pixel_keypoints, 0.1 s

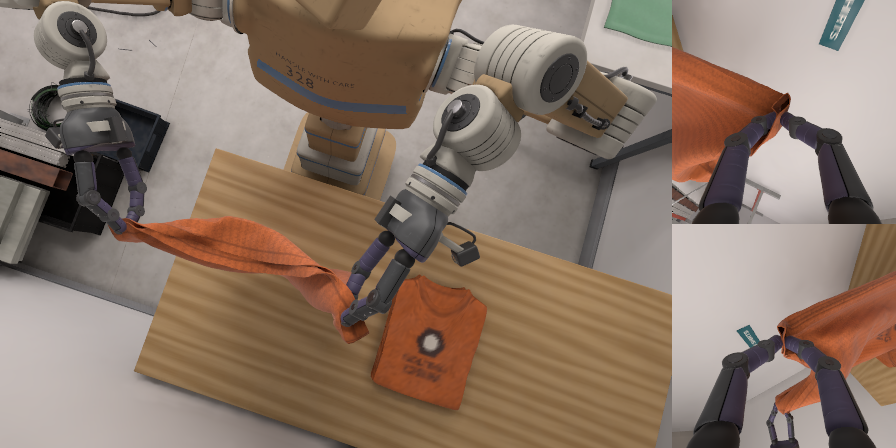R -295 -6 517, 16 96 22, 35 -26 90, 0, tips 0 -8 147, 0 7 148. L 16 99 416, -54 83 16, 18 30 -94, 0, tips 0 2 145, 0 -11 149. Base. Camera 1216, 0 -10 -99

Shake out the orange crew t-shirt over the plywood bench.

R254355453265495456277491459t500533478i500454465 L574500520518638527517625527t500472481i500546464 B500500500
